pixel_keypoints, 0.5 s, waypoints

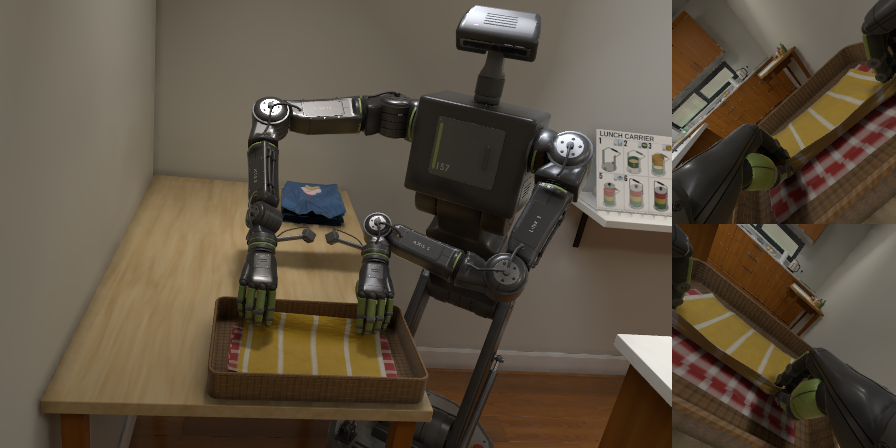R -152 199 1247, -11 98 15, 13 16 -98, 0, tips 15 42 123, 24 54 126, 4 55 125, -13 53 122, -29 54 110. L 55 219 1273, -13 98 14, -1 -14 99, 0, tips 16 -45 125, 21 -58 127, 4 -55 126, -13 -53 122, -29 -56 111. Base. Camera 722, 13 -92 -38

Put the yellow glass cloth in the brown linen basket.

R432552507426626526427643486t501471501i496526499m500525499r501526500l501527499 L532565508524639526525653487t499531499i500479498m500475499r500474500l501475498 B500500500
